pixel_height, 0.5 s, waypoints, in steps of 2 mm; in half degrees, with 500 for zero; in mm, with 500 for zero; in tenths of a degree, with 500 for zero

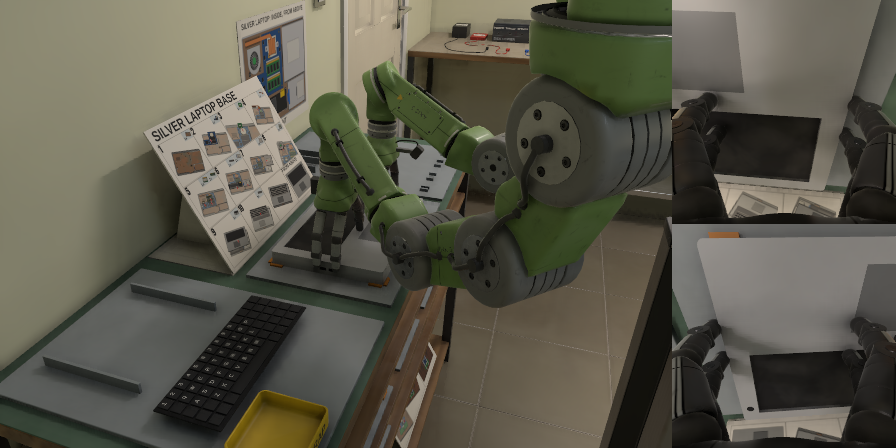R 87 549 1123, -3 100 -5, -34 -6 -94, 122, tips 19 -67 148, 18 71 146, -18 71 146, -18 -67 147. L 1 550 943, 2 100 7, -34 7 -94, 123, tips 19 67 147, 18 -72 146, -18 -70 147, -18 67 147. Base. Camera 1392, 0 47 88, 100 1 0

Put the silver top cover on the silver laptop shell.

R378198423496500500497t499500500i500498500m500499500r500504501 L337242423503500499491t500495501i500503501m500500500r500494502 B500500500
